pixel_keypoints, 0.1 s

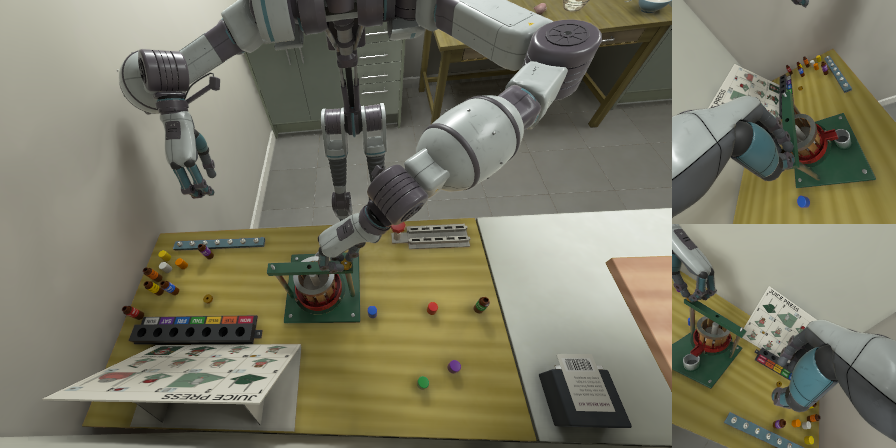R -324 -109 766, 13 58 80, -2 81 -58, 41, tips 21 27 153, 34 89 154, 9 88 155. L 21 86 736, 12 55 83, 96 -28 4, 4, tips 26 -46 151, 33 -66 153, 8 -75 154. Base. Camera 899, -13 -55 -82

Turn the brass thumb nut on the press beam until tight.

R345379499373424496368447502t500500500i500500500m500500500 L503516503511555501505555505t496500499i500493500m501499498 B500500500
